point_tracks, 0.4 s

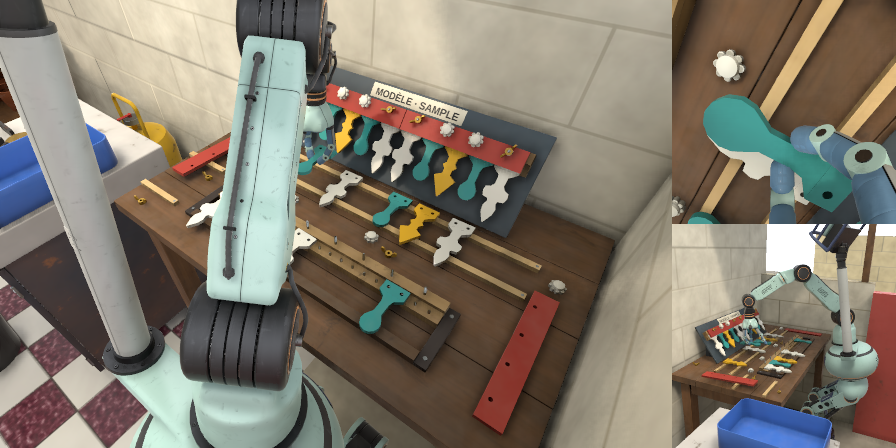R -55 -165 977, -3 74 67, 60 -52 61, 68, tips 0 -95 140, 14 6 148, -14 7 148. Base. Camera 676, -2 -70 -71
0: (312.3, 111.8, 0.897)
1: (301.2, 164.3, 0.951)
2: (323.7, 149.4, 1.004)
3: (0.000, -0.095, 0.140)
4: (0.014, 0.006, 0.148)
5: (-0.014, 0.007, 0.148)
base: (0.000, 0.000, 0.000)

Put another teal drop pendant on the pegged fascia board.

0: (292.8, 130.4, 0.837)
1: (284.3, 183.9, 0.895)
2: (305.0, 169.9, 0.939)
4: (-0.008, 0.005, 0.138)
5: (0.008, 0.005, 0.138)
